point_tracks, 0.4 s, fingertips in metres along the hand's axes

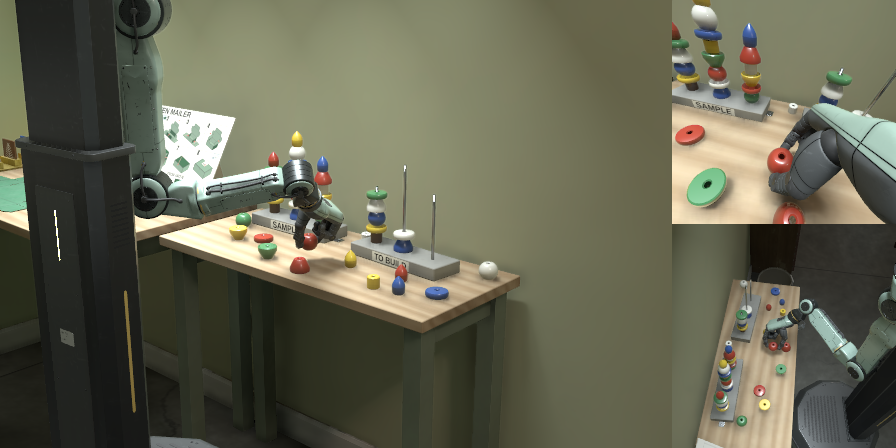R -64 39 2257, -27 77 58, 77 -18 61, 23, tips 19 25 148, 21 82 150, 8 52 83, -13 48 73. Camera 738, 0 -96 -28
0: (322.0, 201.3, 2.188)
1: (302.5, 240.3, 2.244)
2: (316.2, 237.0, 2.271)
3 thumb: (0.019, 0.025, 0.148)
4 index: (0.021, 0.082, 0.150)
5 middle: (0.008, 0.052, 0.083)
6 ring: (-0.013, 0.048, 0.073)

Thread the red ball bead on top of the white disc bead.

0: (339.2, 176.0, 2.141)
1: (325.3, 214.8, 2.212)
2: (335.9, 213.4, 2.224)
3 thumb: (0.021, 0.043, 0.145)
4 index: (0.023, 0.065, 0.146)
5 middle: (0.008, 0.052, 0.077)
6 ring: (-0.013, 0.050, 0.068)
